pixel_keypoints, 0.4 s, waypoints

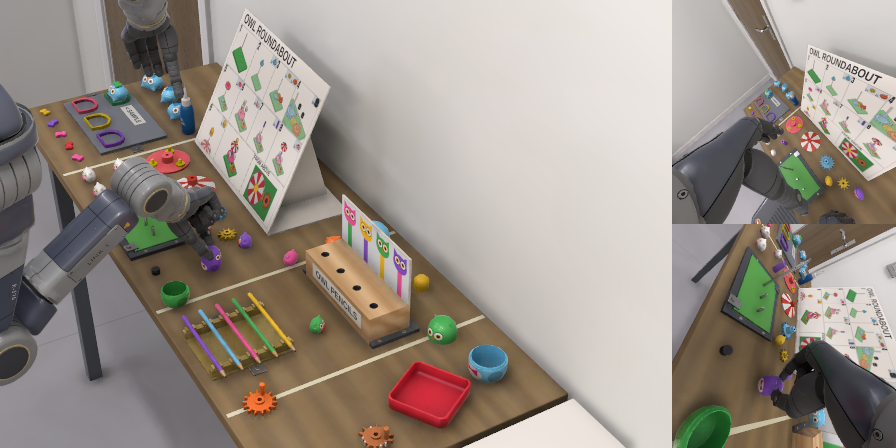R -206 35 1783, 45 71 54, -8 -57 82, 8, tips 16 30 124, 15 62 125, 6 44 65, -10 42 58, -22 41 53. L -262 -231 1756, 18 85 49, 31 43 -85, 96, tips 15 12 123, 21 -106 124, 4 -106 125, -13 -107 122, -28 -104 102. Camera 1093, -1 -82 -57

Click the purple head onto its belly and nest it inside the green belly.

R324427483362519482364507478t500509498i501492498m500500498r500500499l500500499 L316176499343300499329266499
